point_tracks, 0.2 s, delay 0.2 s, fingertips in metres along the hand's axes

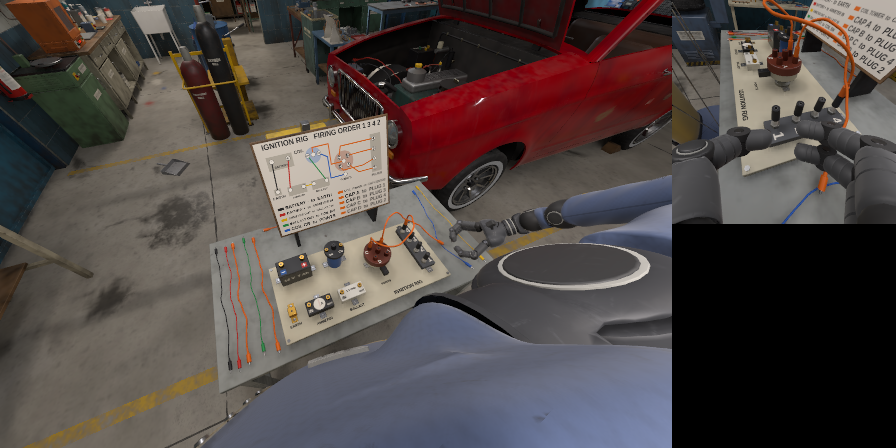R 466 79 895, -81 35 46, -2 -81 58, 26, tips 0 -25 159, 15 23 160, -15 24 160. Base. Camera 1726, -1 -61 -79
0: (485.5, 232.9, 0.839)
1: (453.6, 247.9, 0.881)
2: (449.9, 237.9, 0.908)
3 thumb: (0.000, -0.025, 0.159)
4 index: (0.015, 0.023, 0.160)
5 middle: (-0.015, 0.024, 0.160)
base: (0.000, 0.000, 0.000)

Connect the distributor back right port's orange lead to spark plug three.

0: (481.8, 221.3, 0.898)
1: (456.1, 239.8, 0.961)
2: (452.4, 230.9, 0.989)
5 middle: (-0.015, 0.023, 0.160)
